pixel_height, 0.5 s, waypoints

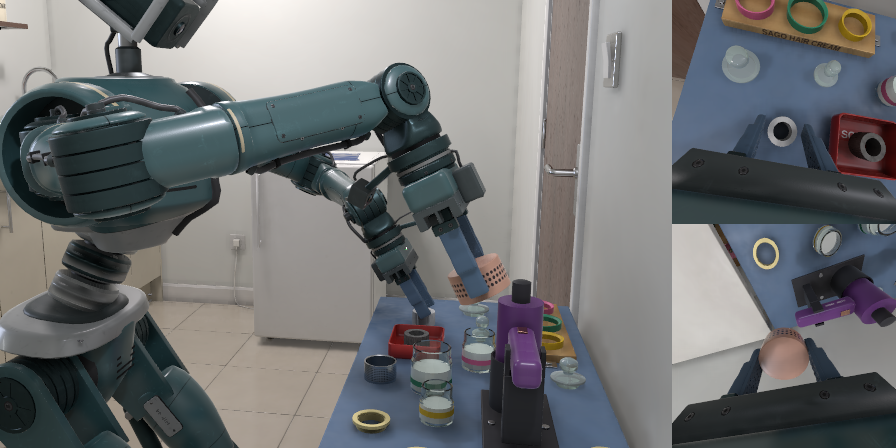R 151 207 744, 44 89 -13, 27 1 96, 56. L 159 400 1247, 51 85 -12, -23 0 -97, 50. Base. Camera 435, 0 20 98, 100 0 0

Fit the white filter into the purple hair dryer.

R477276228500500500490 L424312021500500500497 B500500500
